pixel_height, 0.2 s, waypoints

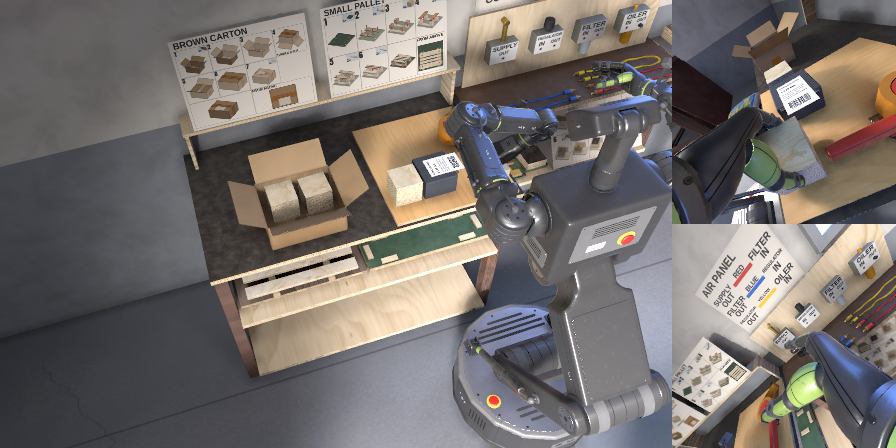R 719 1161 1497, -96 15 24, 26 9 96, 96, tips 15 -12 123, 21 106 124, 4 106 125, -13 107 122, -28 104 102. L 411 1382 1357, -14 98 17, 95 8 30, 83, tips 17 0 124, 21 -100 126, 4 -97 125, -12 -98 122, -27 -100 105. Base. Camera 1481, -4 77 63, 100 6 0

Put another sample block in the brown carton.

R596074320500500500500 L492153143500500500486t501450490i499524503m501515499r501505501l499502501 B500500500
